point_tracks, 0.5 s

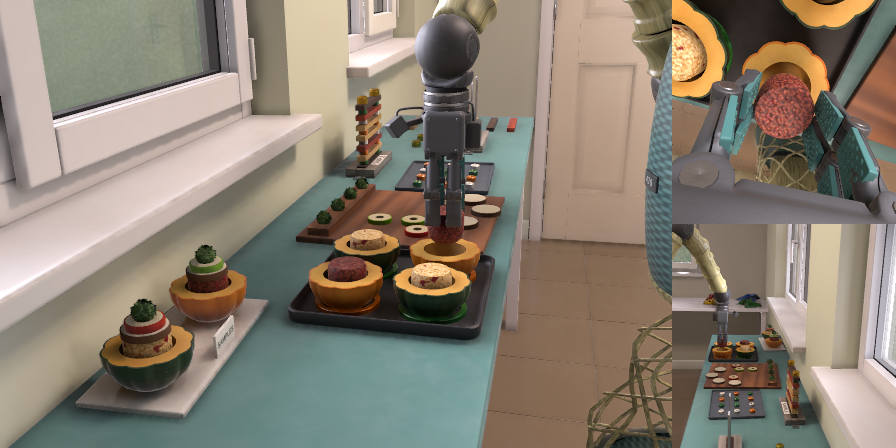R 160 -23 1041, 4 95 32, 24 -32 92, 51. Camera 431, -4 -95 -32
0: (445.0, 126.3, 1.003)
1: (441.8, 214.7, 1.008)
2: (446.6, 200.4, 1.073)

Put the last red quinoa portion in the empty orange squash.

0: (444.4, 154.0, 1.016)
1: (441.2, 241.0, 1.022)
2: (445.9, 225.4, 1.086)
